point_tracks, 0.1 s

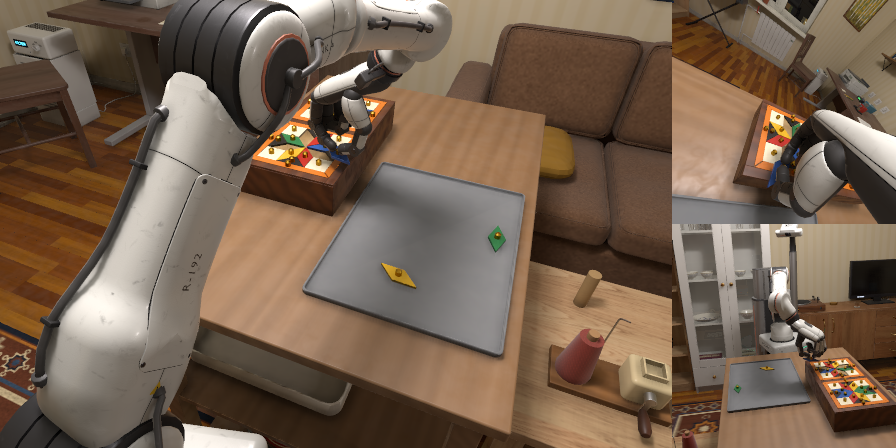R 4 -144 904, -2 78 62, -77 -40 49, 0, tips 24 52 155, 26 79 157, 9 62 100, -14 58 89, -30 56 81. Base. Camera 578, 3 -77 -63
0: (338.2, 93.1, 0.829)
1: (340.8, 152.6, 0.899)
2: (333.1, 149.3, 0.909)
3: (0.024, 0.052, 0.155)
4: (0.026, 0.079, 0.157)
5: (0.009, 0.062, 0.100)
6: (-0.014, 0.058, 0.089)
7: (-0.030, 0.056, 0.081)
base: (0.000, 0.000, 0.000)

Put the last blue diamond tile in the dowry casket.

0: (325.9, 87.5, 0.855)
1: (329.5, 145.2, 0.927)
2: (321.5, 142.3, 0.935)
3: (0.025, 0.055, 0.154)
4: (0.026, 0.076, 0.156)
5: (0.009, 0.062, 0.101)
